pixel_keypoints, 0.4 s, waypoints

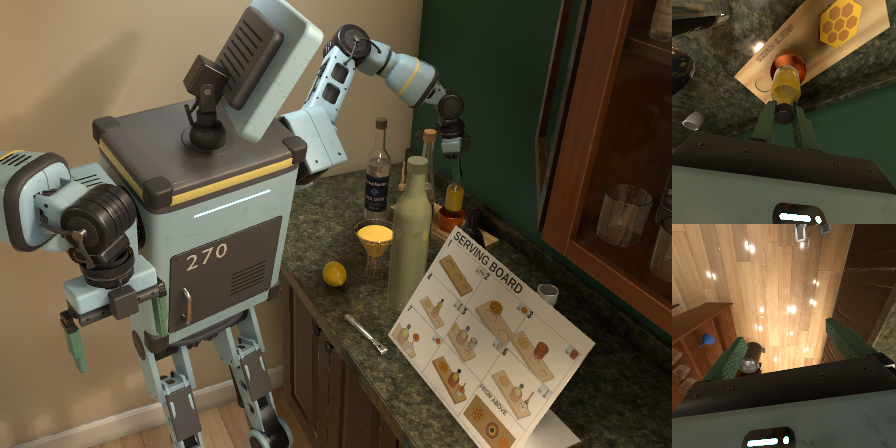R -305 171 960, -2 86 52, 77 -32 56, 110. L 335 -134 1858, 19 87 45, 27 -49 83, 25. Base. Camera 1891, 2 -86 -52

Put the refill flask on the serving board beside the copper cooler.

R275575500243706500328650500 L613389513617445507618449518 B500500500
